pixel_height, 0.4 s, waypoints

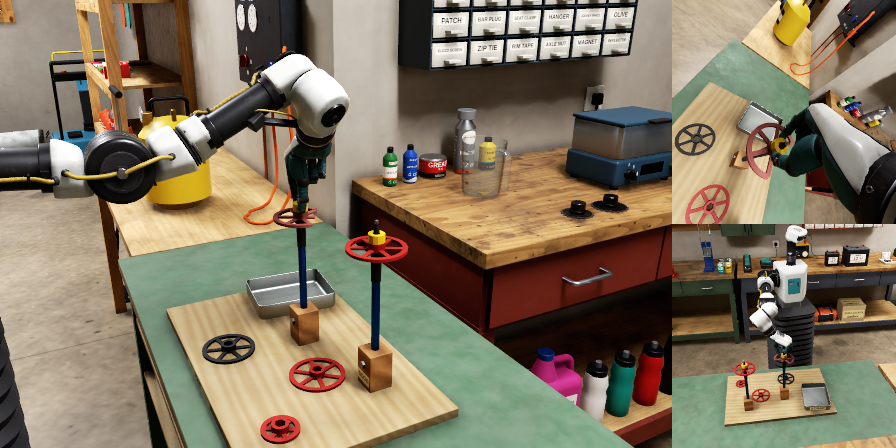R -69 348 1036, 0 100 0, -28 0 96, 12, tips 17 28 124, 17 65 125, 7 45 63, -10 43 56, -22 42 51. Base. Camera 650, 0 35 94, 100 1 0

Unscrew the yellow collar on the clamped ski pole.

R300200304499530501508t500495500i500505500m500500500r500500500l500500500 B500500500
